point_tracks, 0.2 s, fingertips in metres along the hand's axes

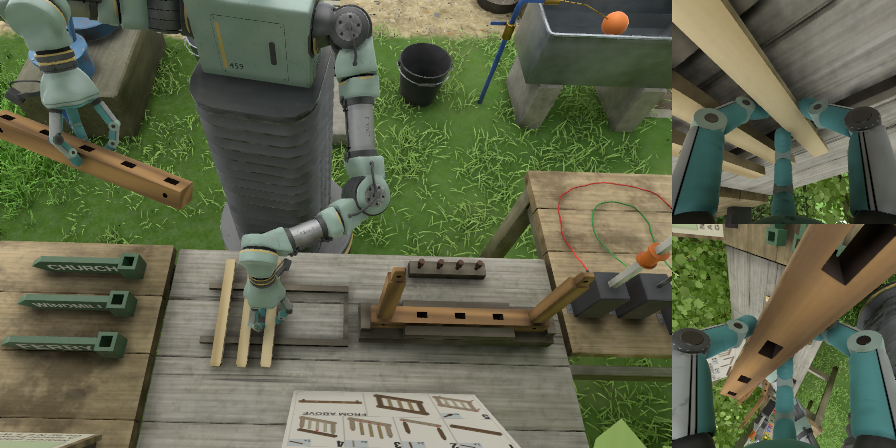R -460 -138 855, 9 86 50, 34 -50 80, 44, tips 0 -36 147, 23 14 145, -22 14 145. L -167 233 1114, -3 74 68, 100 3 1, 29, tips 0 24 146, 18 -12 145, -18 -12 146. Base. Camera 1849, 3 -51 -86
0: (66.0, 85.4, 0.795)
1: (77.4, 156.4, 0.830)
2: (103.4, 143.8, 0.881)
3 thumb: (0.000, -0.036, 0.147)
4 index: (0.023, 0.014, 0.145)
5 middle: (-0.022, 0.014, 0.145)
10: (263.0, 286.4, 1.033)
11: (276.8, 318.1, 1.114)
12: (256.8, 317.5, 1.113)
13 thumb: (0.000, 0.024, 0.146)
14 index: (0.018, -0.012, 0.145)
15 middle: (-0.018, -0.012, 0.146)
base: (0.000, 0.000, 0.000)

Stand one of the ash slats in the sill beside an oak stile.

0: (66.0, 84.7, 0.794)
1: (80.5, 154.2, 0.835)
2: (100.4, 144.6, 0.874)
3 thumb: (0.000, -0.019, 0.141)
4 index: (0.021, 0.002, 0.142)
5 middle: (-0.021, 0.002, 0.142)
10: (262.7, 284.5, 1.021)
11: (273.5, 316.6, 1.103)
12: (259.3, 316.2, 1.102)
13 thumb: (0.000, 0.017, 0.144)
14 index: (0.016, -0.007, 0.144)
15 middle: (-0.016, -0.007, 0.144)
